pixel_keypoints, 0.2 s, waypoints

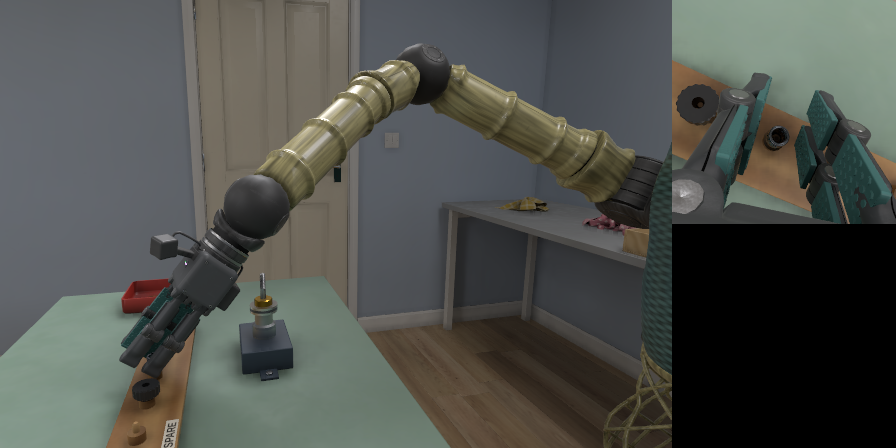R -243 161 552, -60 80 -10, -41 -19 89, 32. Camera 313, 0 -98 -19

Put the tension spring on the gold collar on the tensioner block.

R369571501313695508311673493
